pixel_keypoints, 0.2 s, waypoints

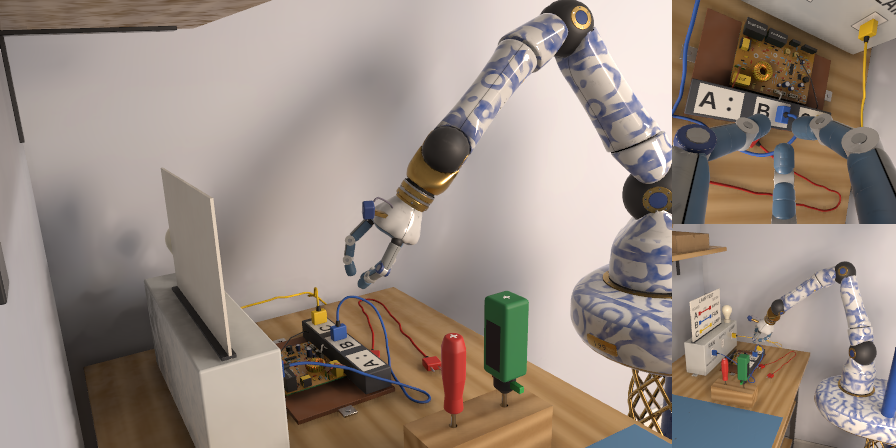R 43 86 988, -53 81 24, -21 -40 89, 20, tips 0 -21 146, 14 8 146, -14 8 146. Base. Camera 520, -6 -96 -26

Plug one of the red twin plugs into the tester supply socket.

R570483524531573509526563507t500503499i498499499m502499499 B500500500
